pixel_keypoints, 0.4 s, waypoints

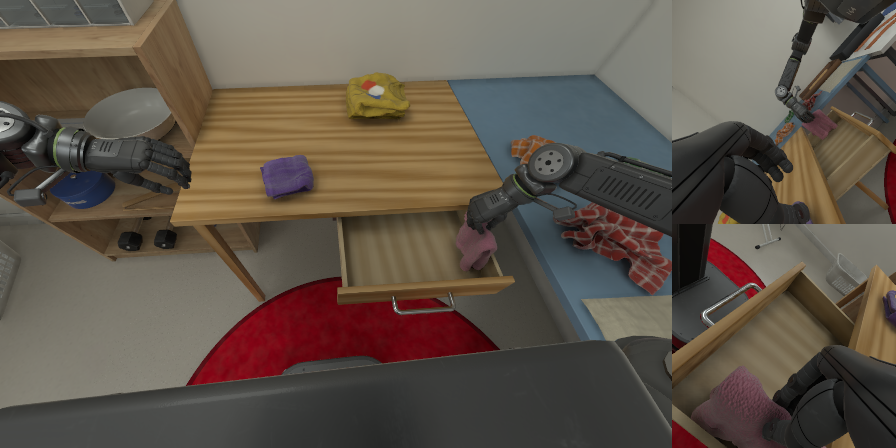R 341 12 613, 25 51 82, -97 19 17, 4, tips 12 23 105, 18 39 105, 4 40 106, -10 39 103, -23 40 92. L -283 -67 457, 42 38 82, -90 27 34, 31, tips 13 -18 104, 18 -61 105, 3 -61 105, -11 -61 102, -23 -63 91. Base. Head -6 57. Camera 1331, 0 -54 -84

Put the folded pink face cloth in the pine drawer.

R647467509640508508633511506t504533486i497484491m500489494r500501500l500500500 L258377500330448498348436502t500500500i500500500m500500500r500501500l500500500 B500500500 E500499
